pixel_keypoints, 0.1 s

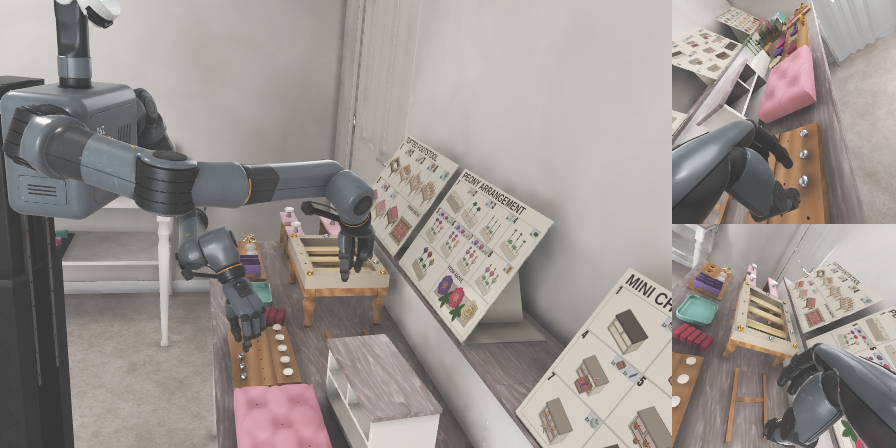R 29 98 1314, -8 95 31, 30 -28 91, 42, tips 17 17 124, 26 76 124, 6 76 125, -13 40 66. L -206 260 1366, -1 93 38, -67 -29 69, 13, tips 17 -26 123, 25 -67 125, 6 -44 75, -13 -40 67. Base. Camera 759, 8 -95 -32

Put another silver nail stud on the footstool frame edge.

R517487501508574498516558503t500500500i500500500m500499500r500501499 L404606500403671500411680500t500500500i500499500m500500500r500500500
